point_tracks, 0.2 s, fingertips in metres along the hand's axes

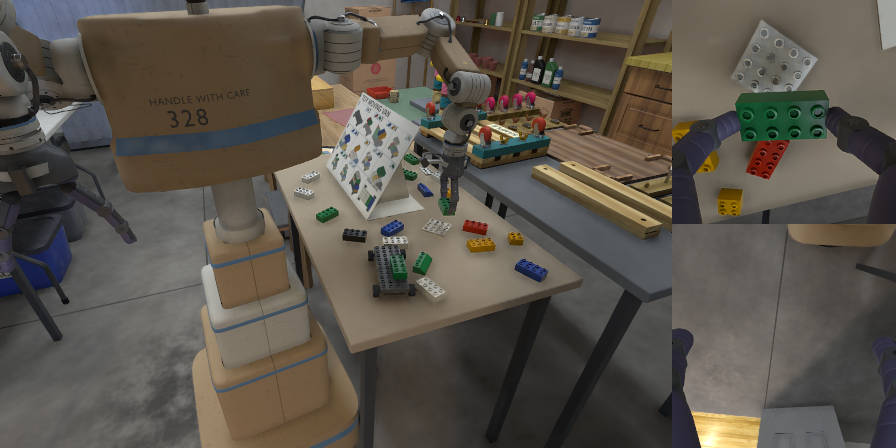R -366 33 518, 3 84 54, 92 -24 32, 126, tips 0 -74 146, 0 74 147. L 307 -58 1042, 3 84 54, -1 -54 84, 57, tips 0 36 145, 0 -37 146. Base. Camera 604, -3 -84 -54
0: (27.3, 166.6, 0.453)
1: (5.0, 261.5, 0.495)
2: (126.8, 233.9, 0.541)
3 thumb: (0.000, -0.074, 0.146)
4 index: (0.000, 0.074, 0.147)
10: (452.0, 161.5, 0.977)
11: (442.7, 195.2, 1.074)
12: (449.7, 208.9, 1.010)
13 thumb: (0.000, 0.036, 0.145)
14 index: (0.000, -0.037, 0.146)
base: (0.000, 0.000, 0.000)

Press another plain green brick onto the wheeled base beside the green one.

0: (27.1, 166.5, 0.453)
1: (4.9, 261.5, 0.495)
2: (126.7, 233.8, 0.541)
10: (445.0, 168.0, 0.931)
11: (436.3, 204.0, 1.021)
12: (441.9, 216.0, 0.969)
13 thumb: (0.000, 0.004, 0.135)
14 index: (0.000, 0.009, 0.128)
